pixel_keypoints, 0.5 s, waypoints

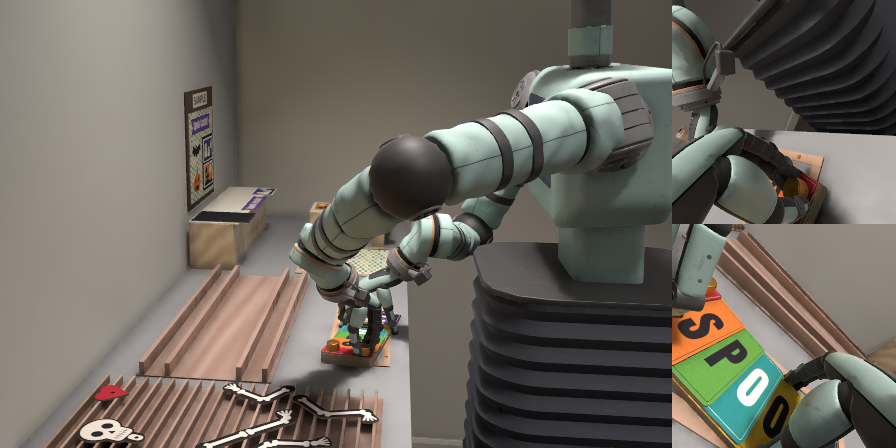R 58 182 1305, -5 97 25, -97 -11 23, 81, tips 13 -7 104, 18 86 105, 4 85 106. L 43 194 1165, -2 97 25, -61 19 -77, 15, tips 13 -25 104, 21 -53 106, 6 -53 105. Base. Camera 505, 2 -97 -25

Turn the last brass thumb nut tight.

R535557501555657503508647500t499519503i500489502m500498500 L528574501519680513532680489t500496499i500503499m499502499 B500500500
